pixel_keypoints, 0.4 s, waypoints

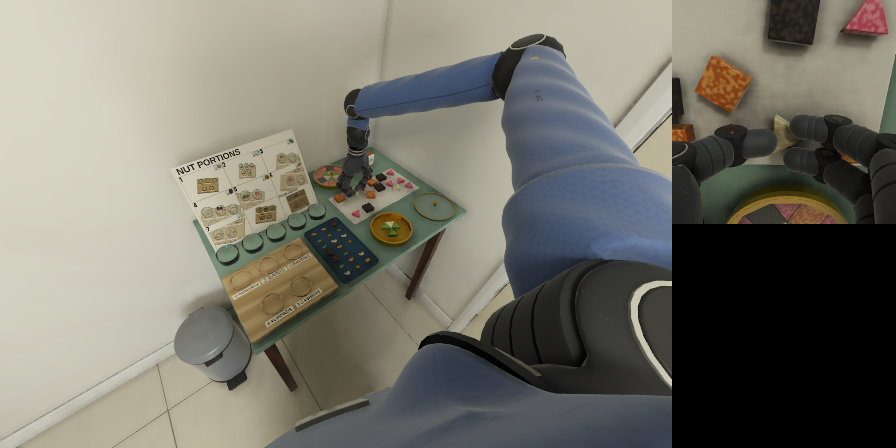R 75 -135 1077, 0 67 74, -83 41 -37, 7, tips 0 -17 159, 15 14 161, -15 11 160. Base. Camera 1538, 0 -67 -74

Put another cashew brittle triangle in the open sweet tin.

R527419453526455454522456460t500505498i500496499m500500499 B500500500
